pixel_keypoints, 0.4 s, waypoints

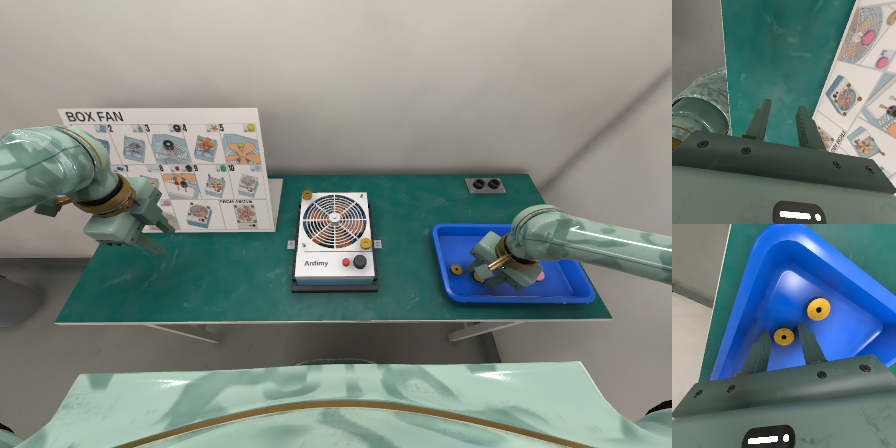R 340 124 566, 0 53 85, -66 -64 40, 39. L -348 29 479, 0 53 85, 4 -85 53, 36. Base. Camera 563, 0 -53 -85

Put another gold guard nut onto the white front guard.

R673546500645581514638572487 L280466499332503500320539500 B500500500
